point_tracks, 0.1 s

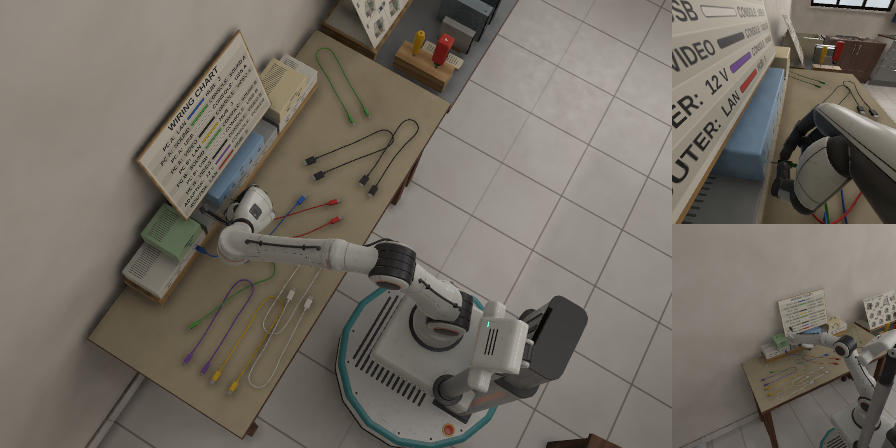R -289 -62 2030, -42 -4 90, 67 -69 28, 0, tips 24 53 154, 27 78 157, 9 64 89, -14 61 79, -32 60 72. Base. Camera 1973, 6 -33 -94
0: (249.0, 202.0, 1.921)
1: (233.7, 204.0, 2.027)
2: (238.6, 199.3, 2.033)
3: (0.024, 0.053, 0.154)
4: (0.027, 0.078, 0.157)
5: (0.009, 0.064, 0.089)
6: (-0.014, 0.061, 0.079)
7: (-0.032, 0.060, 0.072)
base: (0.000, 0.000, 0.000)

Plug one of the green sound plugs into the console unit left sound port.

0: (249.4, 201.2, 1.924)
1: (234.2, 203.2, 2.030)
2: (239.0, 198.6, 2.036)
3: (0.029, 0.066, 0.148)
4: (0.029, 0.065, 0.149)
6: (-0.014, 0.062, 0.079)
7: (-0.031, 0.059, 0.072)
